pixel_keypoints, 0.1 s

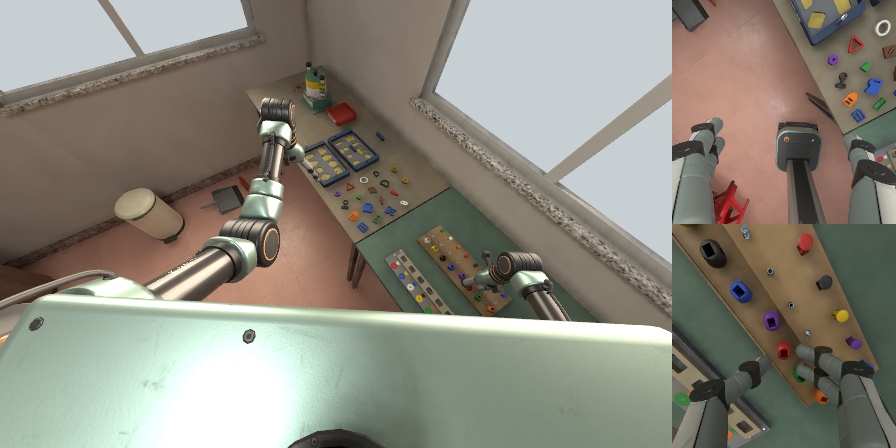R 484 215 787, 5 46 88, 100 -5 -3, 26, tips 0 -22 145, 12 21 147, -12 21 147. L -137 -156 751, 0 47 88, 100 5 -2, 126, tips 0 75 145, 12 -74 147, -12 -74 147. Base. Camera 853, 0 -47 -88

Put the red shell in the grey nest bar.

R654578512627591510643590510t500500500i500500500m500500500 L452389500480431500437428500 B500500500
